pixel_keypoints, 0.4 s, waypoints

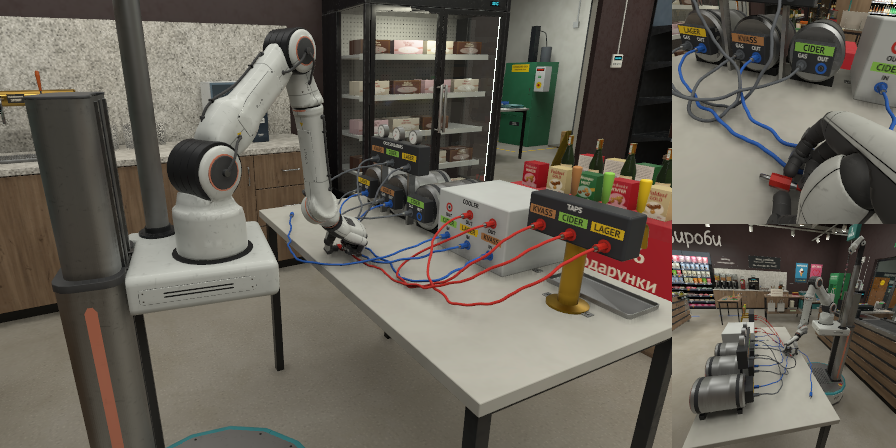R 13 90 1510, -20 68 70, 89 -17 42, 7, tips 25 49 154, 25 93 156, 8 61 105, -15 57 93, -30 56 85. Base. Camera 1362, -1 -95 -32

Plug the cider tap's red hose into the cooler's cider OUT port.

R511503500500541501504539498t500504500i499502502m501500500r501500500l500499501 B500499500
